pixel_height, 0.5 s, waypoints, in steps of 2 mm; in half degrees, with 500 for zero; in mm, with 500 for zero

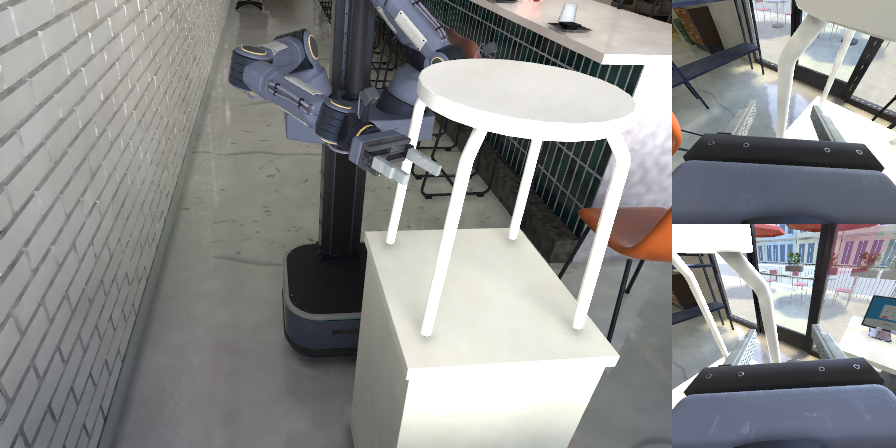R 163 387 794, 66 10 -75, -74 -9 -66, 78. L 441 391 1123, 68 35 -65, -71 10 -69, 78. Camera 1504, 3 53 85, 100 -5 0

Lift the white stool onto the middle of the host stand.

R387159562500499500500 L490094571500500500500
